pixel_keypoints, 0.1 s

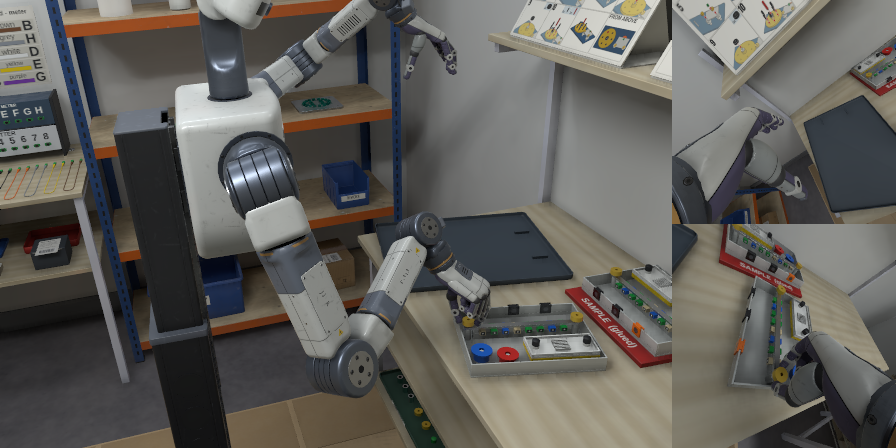R 275 197 1292, 5 90 43, 93 11 -34, 12, tips 15 28 124, 16 65 125, 6 45 64, -10 42 57, -22 41 52. L 229 -370 1519, 6 90 44, -97 15 -19, 96, tips 15 12 123, 21 -106 124, 4 -106 125, -13 -107 122, -28 -104 102. Base. Camera 814, -6 -90 -44

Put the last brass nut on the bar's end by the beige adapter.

R633565500622638501641643499t491499500i509501500m500500502r500500502l501499501 L593196500 B500500500
